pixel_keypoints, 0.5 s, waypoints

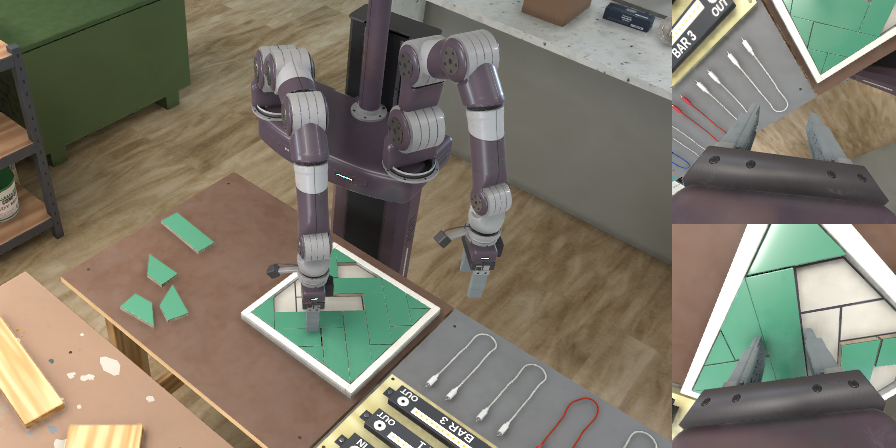R -57 210 1791, -5 75 66, -8 -67 74, 55. L 288 117 1659, -6 75 66, -8 -66 75, 66. Base. Camera 1382, 6 -75 -66

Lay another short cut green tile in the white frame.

R477570492476647489473606494 L642519500629558500637601500 B500500500
